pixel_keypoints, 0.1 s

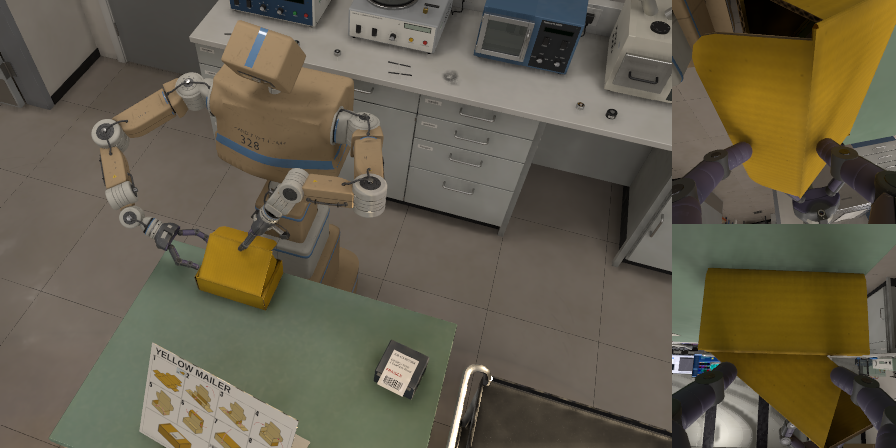R -417 92 1877, 86 48 15, 32 -75 57, 76, tips 0 -47 146, 0 46 146. L -271 48 1834, -53 49 69, -33 64 -70, 52, tips 0 35 146, 0 -34 147. Base. Camera 2506, 1 -61 -79

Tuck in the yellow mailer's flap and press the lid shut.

R332519505359567504374527506t500500500i500500500 L428493500406533502414511498t500501500i500500500 B500500500
